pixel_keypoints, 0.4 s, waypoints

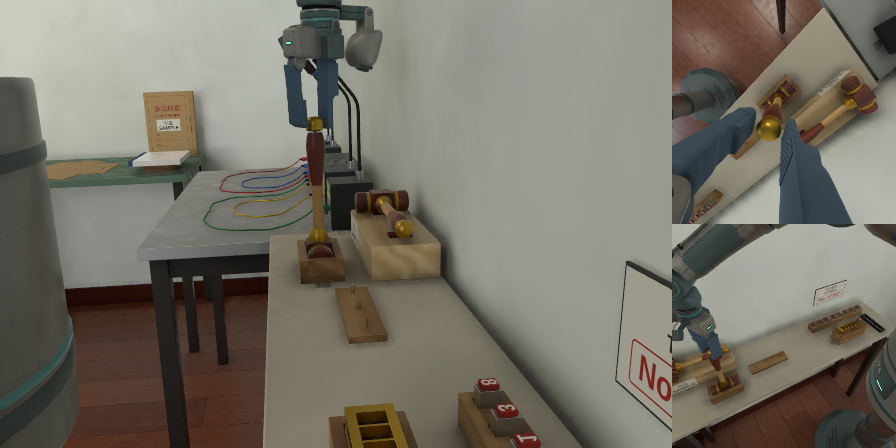R -22 -171 999, 3 97 24, 82 -16 55, 36. Base. Camera 1155, -3 -97 -24

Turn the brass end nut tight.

R475235506478347494478344517 B500500500
